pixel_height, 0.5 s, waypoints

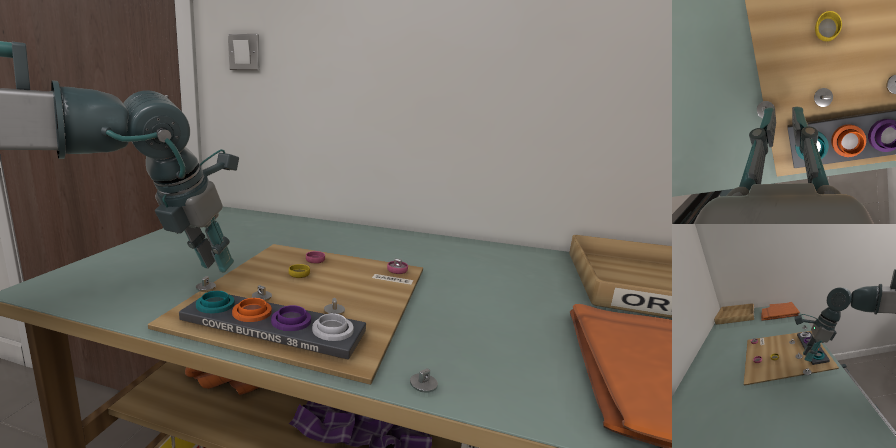R -179 251 637, 19 91 37, 89 0 -45, 22. Camera 320, 1 28 96, 100 -3 0

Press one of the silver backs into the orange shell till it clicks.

R205259055499480500500
